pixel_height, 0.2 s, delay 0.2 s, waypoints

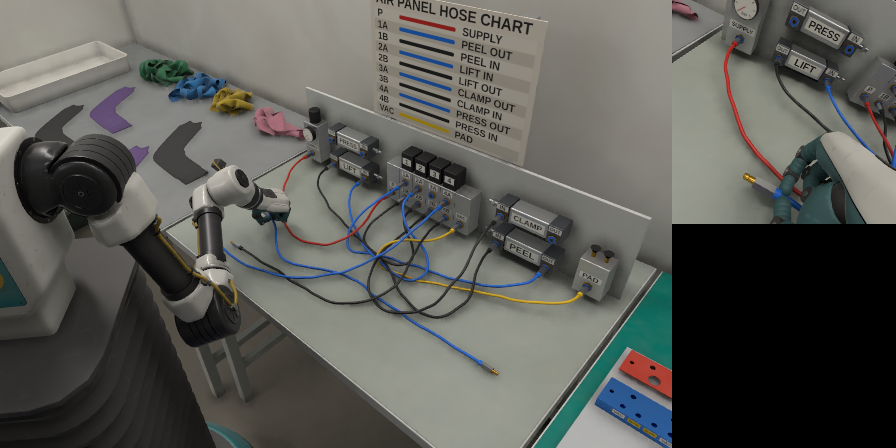R -224 827 1050, -12 98 17, 83 0 56, 0, tips 18 37 106, 20 53 108, 7 44 63, -10 42 56, -22 42 51. Base. Camera 854, -5 63 78, 100 7 0

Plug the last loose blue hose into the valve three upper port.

R276218035500501500501t501511494i501489493m500500500r500499500l500500500 B500500500
